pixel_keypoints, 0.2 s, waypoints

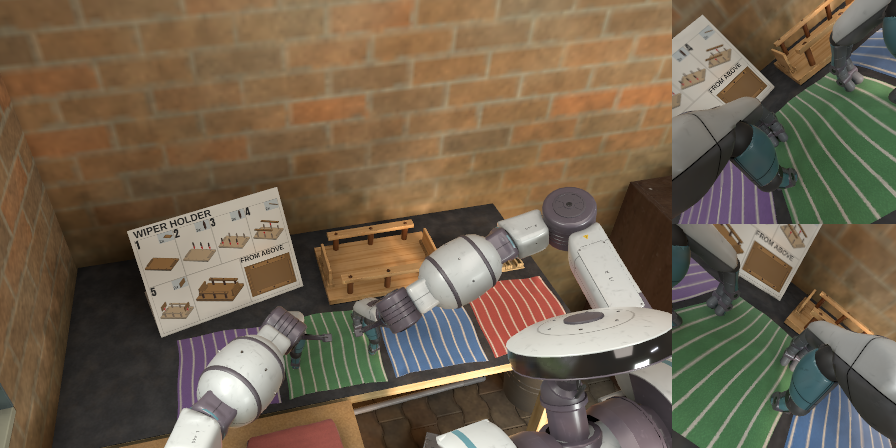R 81 302 1587, 0 77 64, -35 -60 72, 52, tips 21 22 153, 30 94 155, 6 95 155. L -106 330 1557, 0 77 64, 9 64 -77, 52, tips 21 -22 153, 30 -94 155, 6 -94 154. Base. Camera 1261, -1 -77 -63

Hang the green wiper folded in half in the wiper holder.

R531624501534684503525657500t500501501i500498500m500498500 L456644502459704504458675500t500499500i500502500m500502500 B500500500
